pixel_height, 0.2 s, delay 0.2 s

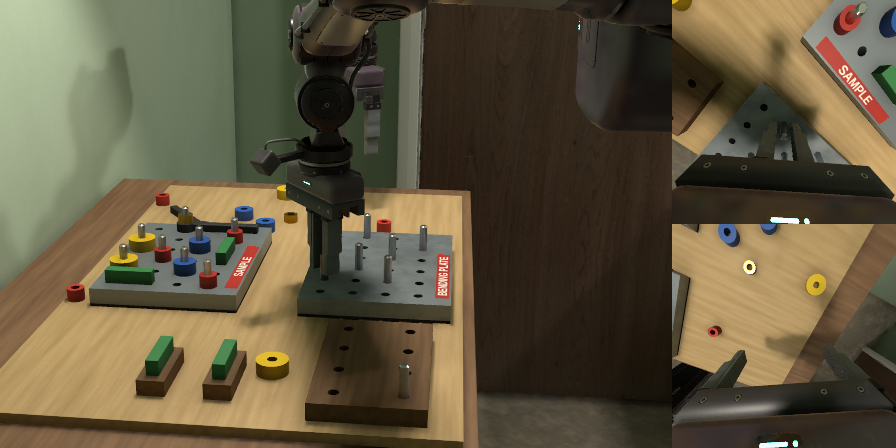R 31 404 1583, 0 100 0, -40 0 92, 110. L -13 463 1194, 0 100 0, -54 0 84, 20. Base. Camera 523, 0 33 94, 100 0 0

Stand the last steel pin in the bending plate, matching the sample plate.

R354138119 L326215124 B500500500
